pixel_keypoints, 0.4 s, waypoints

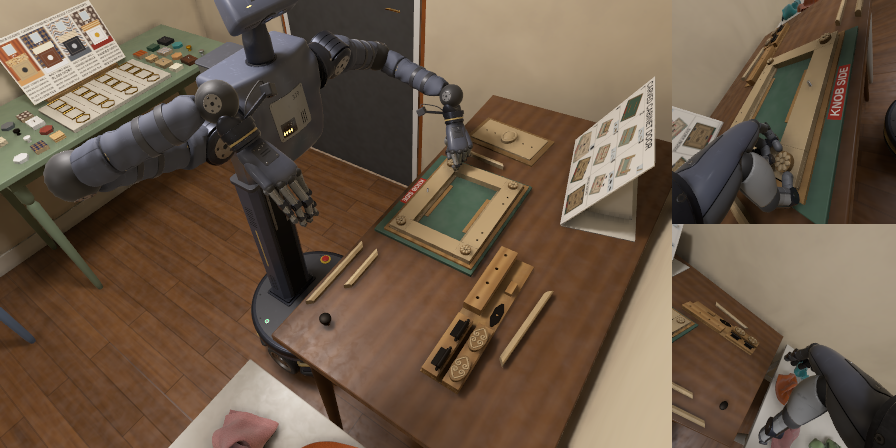R -90 -44 884, 11 68 72, 78 39 -49, 96, tips 15 -12 123, 21 106 124, 4 106 125, -13 107 122, -28 104 102. L 386 -197 1536, 11 69 72, -12 -71 69, 20, tips 17 -23 106, 17 -71 108, 6 -43 72, -10 -40 62, -22 -39 56. Base. Camera 1052, -11 -68 -72

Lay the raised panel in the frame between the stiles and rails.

R440390500t500500500 L626347492619386495626400489t498510504i498490504m500500502r500500503l501501503
